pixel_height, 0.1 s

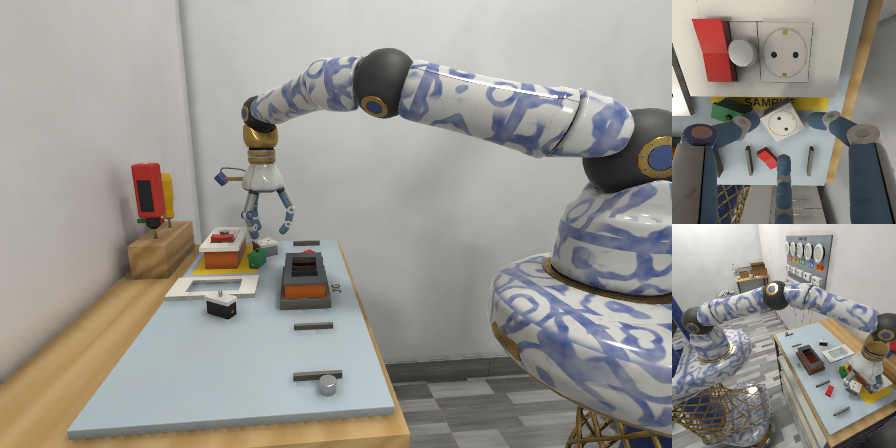R -161 229 781, 0 100 0, 40 0 92, 62, tips 0 -39 146, 34 19 146, -34 20 147. Base. Camera 302, 0 27 96, 100 -1 0

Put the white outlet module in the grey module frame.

R264228071500500501501t500500500i500500500m500501500 B500500500
